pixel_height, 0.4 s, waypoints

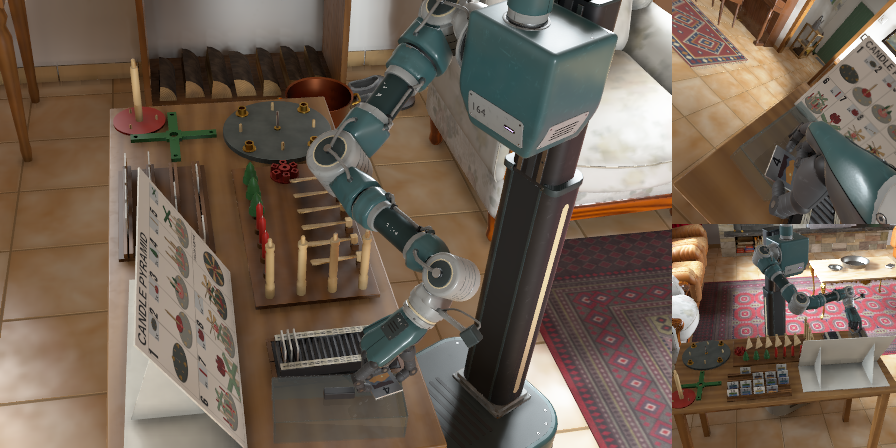R 133 1098 939, -2 100 0, -91 -2 -41, 29, tips 15 17 111, 16 77 112, 7 44 67, -10 40 59, -21 40 53. Base. Camera 1155, 3 63 78, 100 -5 0

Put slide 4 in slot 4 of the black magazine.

R382385055500500500498t501502498i500499499m500501498r499502498l500501499 B500500500
